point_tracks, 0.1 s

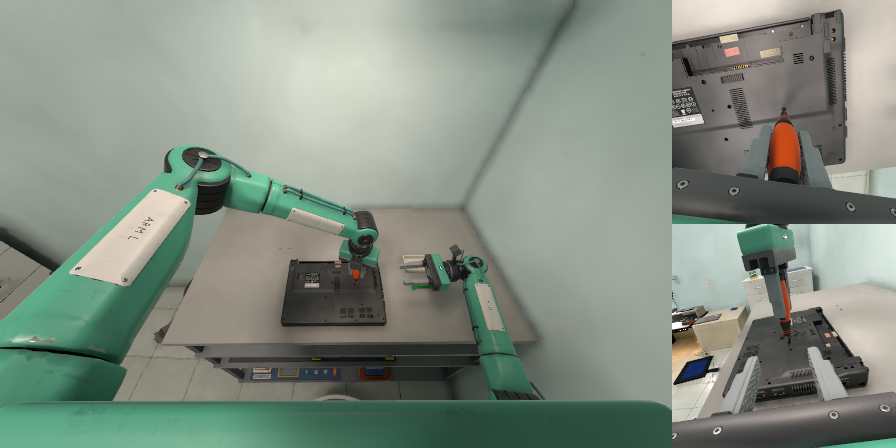R 227 164 732, -99 9 8, -1 -72 69, 50. L 68 156 726, 0 70 72, 95 23 -23, 26. Base. Head 0 46. Camera 759, 0 -69 -72
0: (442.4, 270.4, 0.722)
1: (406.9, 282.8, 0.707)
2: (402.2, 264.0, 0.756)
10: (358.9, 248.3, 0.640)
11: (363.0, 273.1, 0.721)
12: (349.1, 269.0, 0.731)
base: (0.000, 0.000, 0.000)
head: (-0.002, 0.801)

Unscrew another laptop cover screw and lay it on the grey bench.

10: (358.9, 248.5, 0.639)
11: (358.2, 273.0, 0.721)
12: (353.9, 269.0, 0.731)
